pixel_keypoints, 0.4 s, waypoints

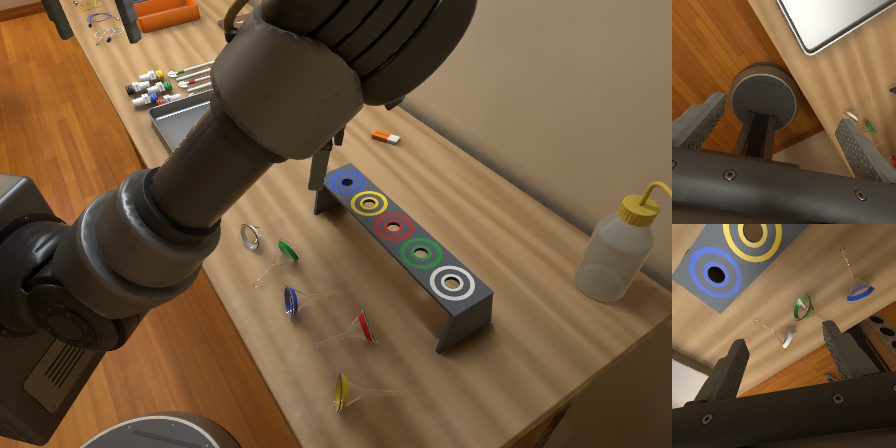R -30 -88 689, -16 72 68, 5 69 -72, 74. L -365 -295 718, 5 72 70, 97 12 -20, 110. Camera 589, -5 -72 -70

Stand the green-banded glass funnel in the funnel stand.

R477335564448423528479470546 L228110500
